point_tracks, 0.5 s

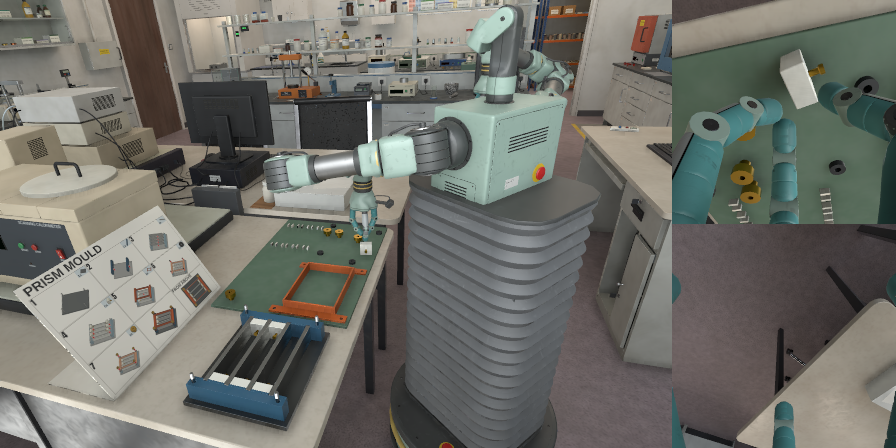R 510 -352 1360, 6 89 44, -97 -5 22, 142, tips 0 -82 147, 71 41 147, -71 41 147. L 93 26 1310, 6 90 44, 3 44 -90, 21, tips 0 35 147, 9 -5 147, -9 -5 147. Base. Camera 692, -6 -89 -44
0: (488.5, 82.8, 1.307)
1: (510.1, 119.5, 1.342)
2: (459.8, 120.1, 1.378)
3: (0.000, -0.082, 0.147)
4: (0.071, 0.041, 0.147)
5: (-0.071, 0.041, 0.147)
10: (362.2, 197.3, 1.257)
11: (364.0, 233.9, 1.291)
12: (362.9, 228.2, 1.328)
13: (0.000, 0.035, 0.147)
14: (0.009, -0.005, 0.147)
15: (-0.009, -0.005, 0.147)
base: (0.000, 0.000, 0.000)

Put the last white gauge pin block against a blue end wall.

0: (488.5, 82.8, 1.306)
1: (510.1, 119.5, 1.341)
2: (459.8, 120.0, 1.377)
10: (362.7, 197.4, 1.258)
11: (364.5, 234.0, 1.293)
12: (363.4, 228.3, 1.330)
13: (0.000, 0.036, 0.147)
14: (0.008, -0.006, 0.146)
